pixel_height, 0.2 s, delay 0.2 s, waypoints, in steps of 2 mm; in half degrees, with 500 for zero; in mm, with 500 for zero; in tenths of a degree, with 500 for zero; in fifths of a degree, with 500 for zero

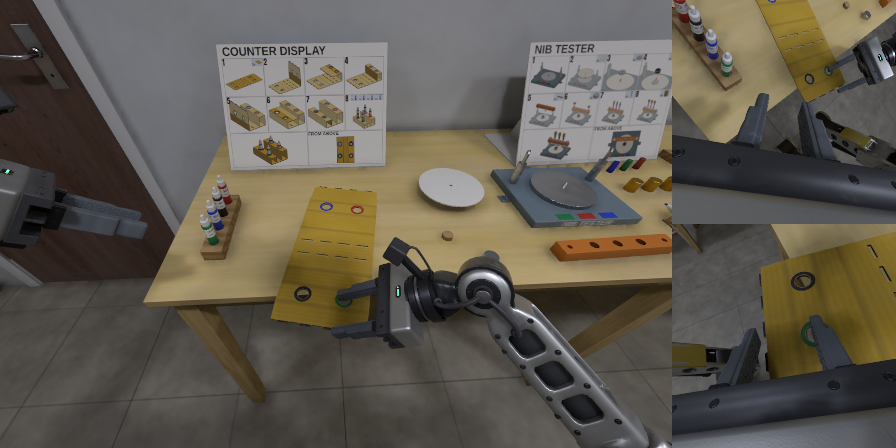R 12 410 213, -81 57 12, 15 0 99, 53. L -254 239 243, 63 70 35, 66 -24 -71, 32. Base. Head 0 45. Camera 1206, 0 70 71, 100 0 0

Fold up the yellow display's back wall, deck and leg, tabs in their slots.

R342313397500500500484 L142239474494505496500 B500500500
